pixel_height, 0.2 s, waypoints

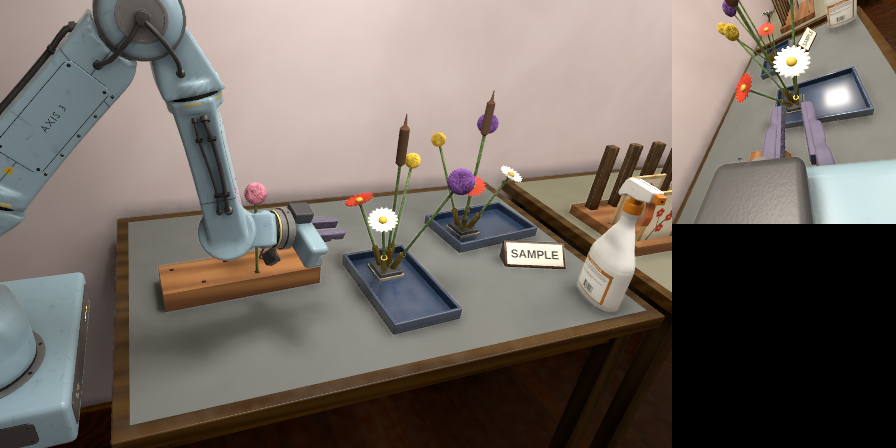R 24 449 773, 83 18 52, 48 24 -85, 18. Base. Camera 628, 3 50 87, 100 -7 0

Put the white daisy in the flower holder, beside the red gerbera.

done
